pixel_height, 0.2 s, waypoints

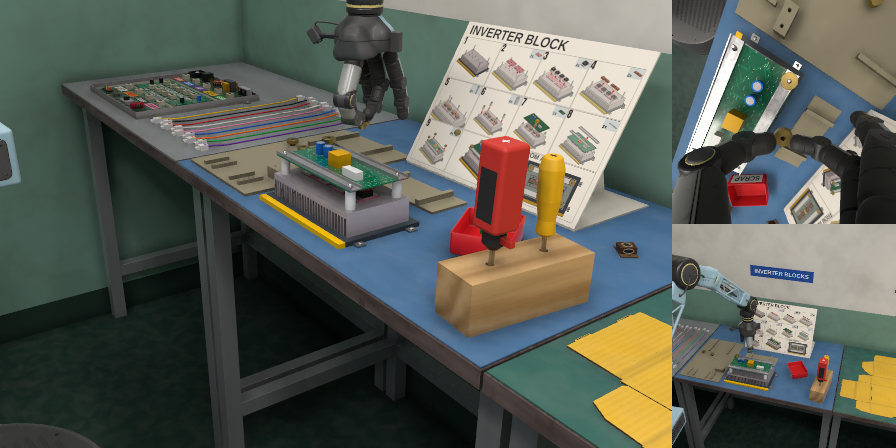R 45 324 1199, 0 100 1, 48 -1 88, 16, tips 0 -22 158, 30 95 176, 0 17 160, -30 97 176. Base. Camera 457, 0 40 92, 100 0 0

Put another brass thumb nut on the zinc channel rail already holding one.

R377128133499477500485t500506497i500500500m500492496r500500500
